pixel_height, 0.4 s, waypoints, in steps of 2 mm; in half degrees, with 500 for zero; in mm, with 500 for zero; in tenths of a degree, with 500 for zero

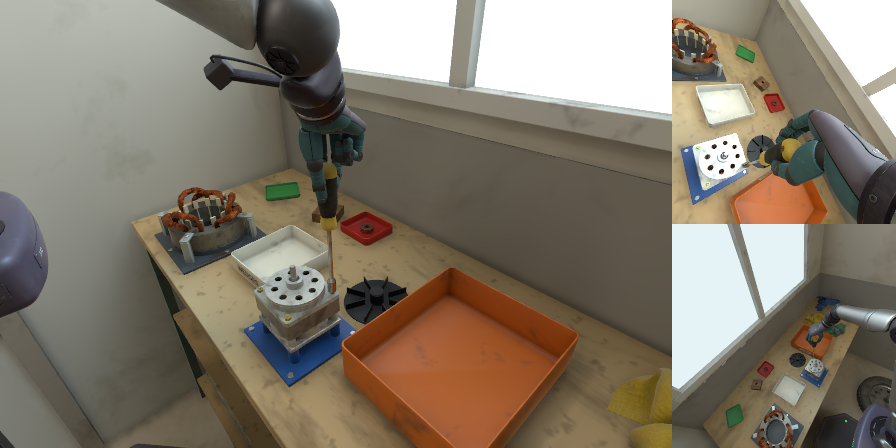R -27 232 494, -1 100 -1, 22 1 98, 25, tips 15 26 124, 24 65 125, 6 67 125, -10 43 56, -22 42 51. Base. Camera 1360, -3 51 86, 100 5 0

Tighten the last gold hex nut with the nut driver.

R324185564500494500485t502525492i498489497m500487495r500500500l500500500
